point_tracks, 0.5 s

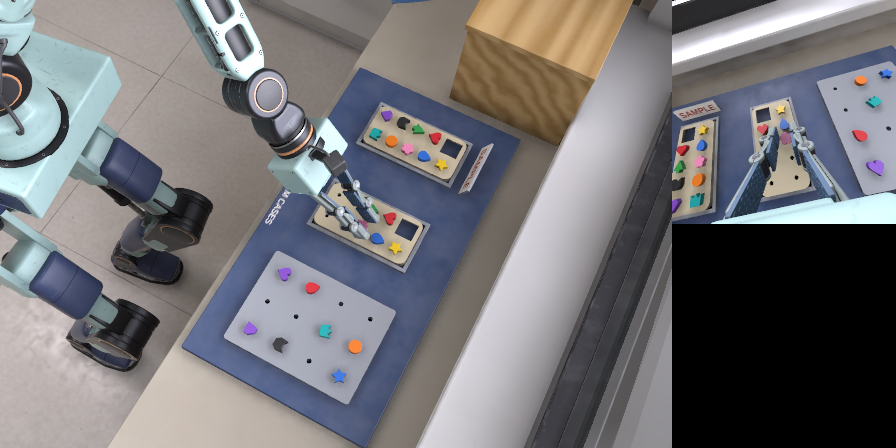R 39 -5 1137, 52 59 62, -47 80 -37, 19. Camera 1098, 2 -41 -91
0: (319.2, 169.5, 1.063)
1: (366.5, 209.3, 1.145)
2: (354.6, 229.8, 1.130)

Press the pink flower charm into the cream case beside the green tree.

0: (318.9, 171.8, 1.070)
1: (363.0, 216.4, 1.147)
2: (357.0, 226.7, 1.140)
